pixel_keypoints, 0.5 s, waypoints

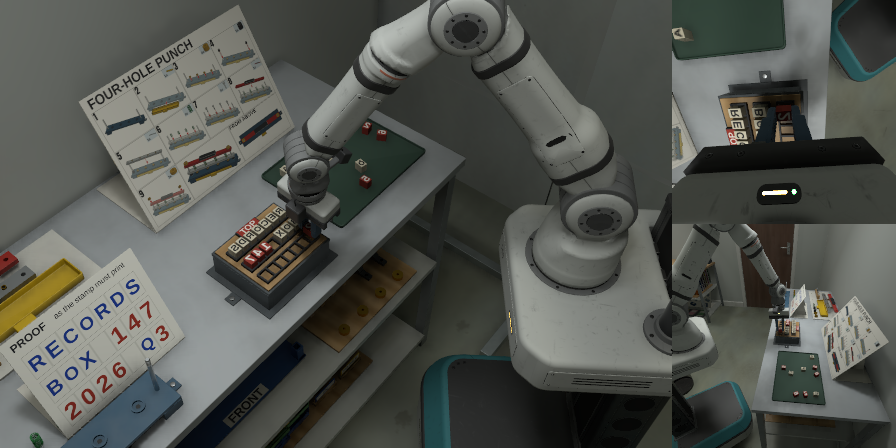R -49 4 1447, 0 52 86, 77 55 -33, 21. Base. Camera 1948, 1 -66 -75

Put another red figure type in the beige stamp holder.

R472454505470503501478512506 B500500500
